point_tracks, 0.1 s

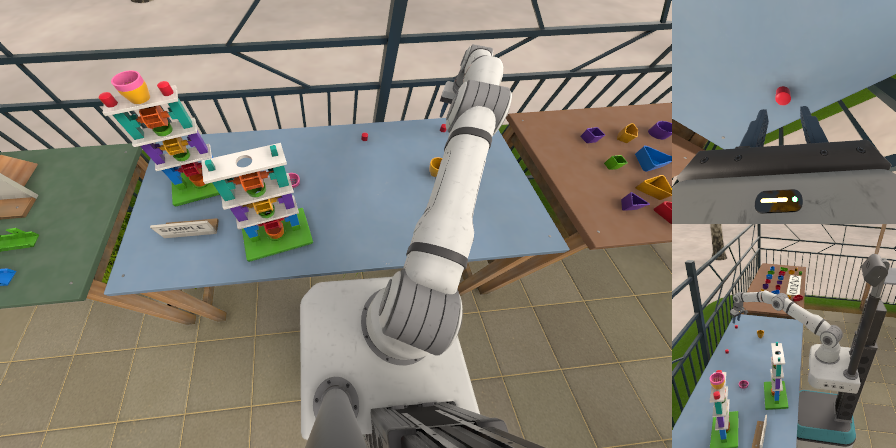R 428 -410 951, 7 31 95, -93 -33 18, 44. Base. Camera 704, 0 -49 -87
0: (461.3, 88.3, 0.837)
1: (457.2, 116.4, 0.945)
2: (440.1, 112.1, 0.957)
base: (0.000, 0.000, 0.000)

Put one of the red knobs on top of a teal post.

0: (461.0, 89.2, 0.841)
1: (457.0, 116.9, 0.950)
2: (439.9, 112.7, 0.961)
